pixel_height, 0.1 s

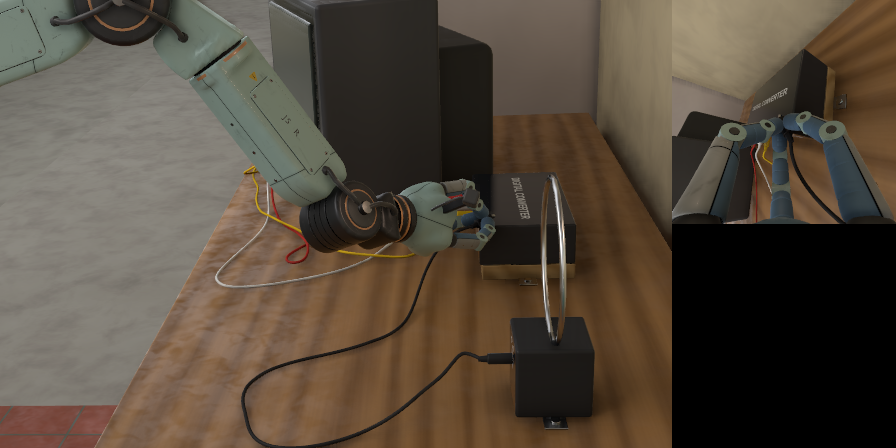R 165 478 1251, 73 29 62, -22 96 -19, 6, tips 0 -9 145, 11 1 145, -12 0 145. Base. Camera 569, -2 35 94, 100 6 0

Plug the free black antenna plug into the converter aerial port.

R477224083501500499504t500498500i503503501m497503501 B500500500
